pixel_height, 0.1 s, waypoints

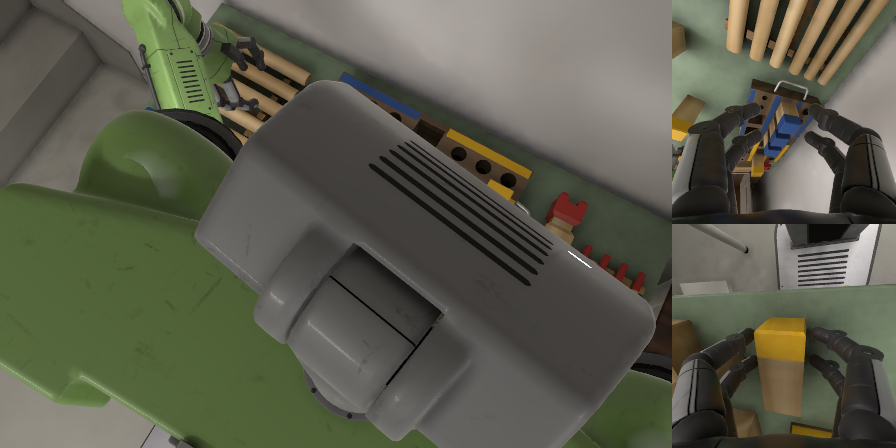R 156 1169 118, 16 98 -10, -84 19 51, 61, tips 18 -39 146, 18 38 146, -18 38 146, -18 -38 146. L -172 970 579, 36 93 8, 17 -14 98, 52, tips 19 34 146, 18 -34 146, -18 -34 146, -18 34 146. Base. Camera 1199, -1 95 31, 100 2 0

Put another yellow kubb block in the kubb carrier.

R429360029500501500499t500501500i500499500m500499500r500501500 L247082229500500500499t500500500i500499500m500499500r500500500 B500500500
